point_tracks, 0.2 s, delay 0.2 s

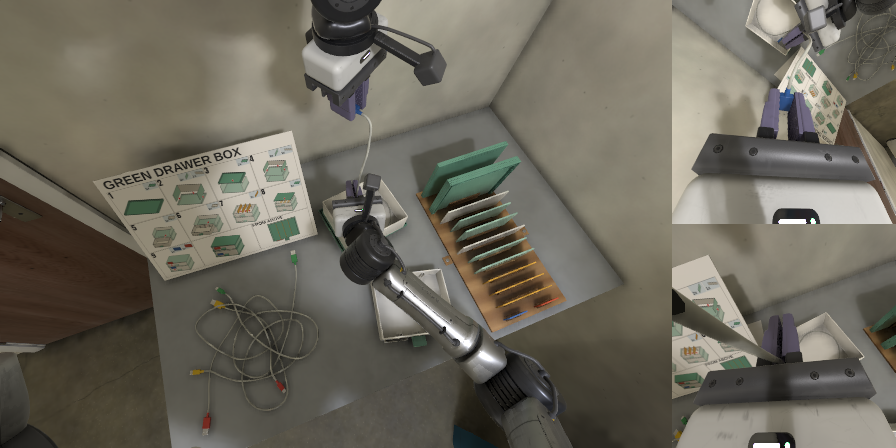R 34 -70 642, -11 -73 67, 99 -11 5, 3. L 17 -170 428, 7 35 93, -62 75 -23, 14. Base. Head 17 66. Camera 802, 0 -41 -91
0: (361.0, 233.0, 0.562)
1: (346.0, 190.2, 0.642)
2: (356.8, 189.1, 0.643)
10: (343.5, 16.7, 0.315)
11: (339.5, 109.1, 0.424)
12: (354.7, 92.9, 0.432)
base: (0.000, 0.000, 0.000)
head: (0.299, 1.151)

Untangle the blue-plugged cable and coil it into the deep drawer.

0: (362.4, 239.3, 0.592)
1: (348.5, 197.6, 0.672)
2: (357.6, 196.7, 0.673)
10: (346.2, 46.4, 0.344)
11: (344.6, 123.2, 0.453)
12: (351.9, 113.8, 0.459)
